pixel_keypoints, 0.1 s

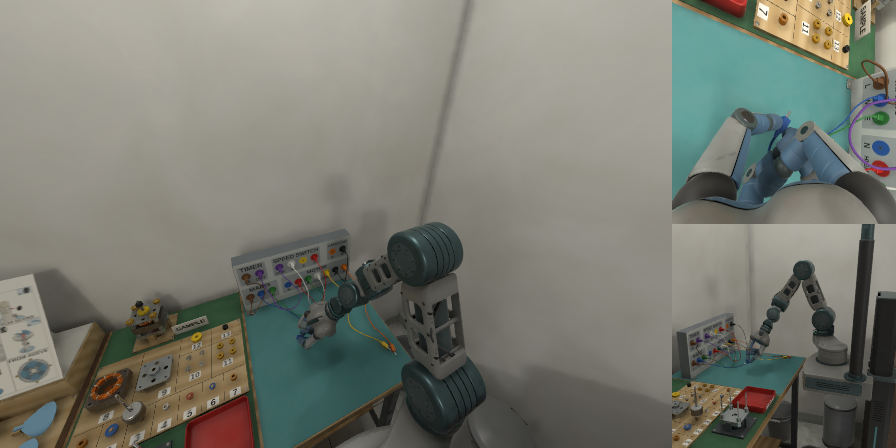R -108 362 733, -61 65 45, 10 -50 86, 7, tips 0 -16 157, -23 0 94, 0 10 158, 17 0 122. Base. Camera 762, 0 -86 -51

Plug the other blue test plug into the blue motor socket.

R489644494466663521469657508t500507497i499500505m500488493r507500486 B500500500
